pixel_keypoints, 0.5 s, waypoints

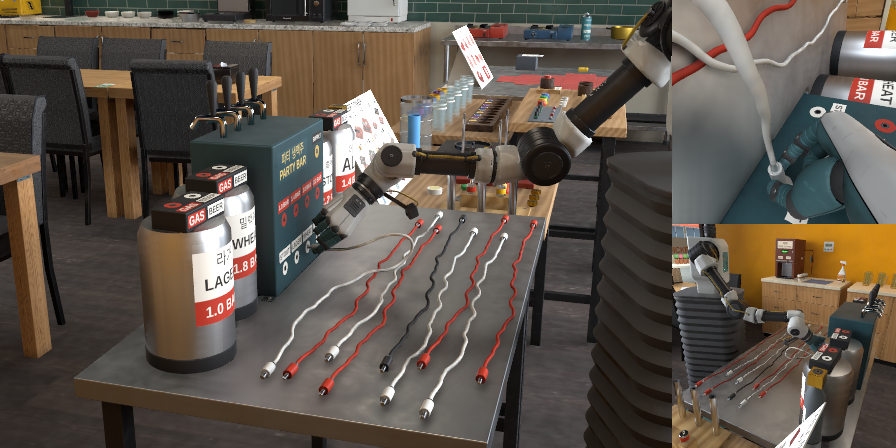R -35 46 1801, -65 57 51, -29 43 -85, 2, tips 16 36 124, 16 61 125, 6 45 62, -10 43 56, -22 42 51. Base. Camera 630, 0 -95 -30

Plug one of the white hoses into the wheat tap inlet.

R516479503479526500477532503t500517494i502483494m500499501r500500500l500500500 B500500500
